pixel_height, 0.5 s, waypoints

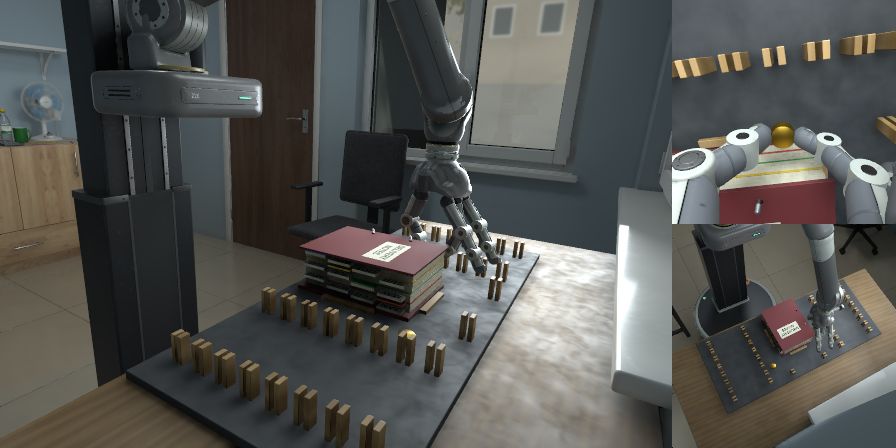R 201 267 809, 1 100 0, 73 0 -68, 19, tips 0 -24 176, 30 111 168, 0 19 178, -30 111 168. Base. Camera 342, 1 27 96, 100 -4 0

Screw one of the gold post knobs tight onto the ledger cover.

R434218134500486500486t500510497i500489507m500486495r500489506 B500500500
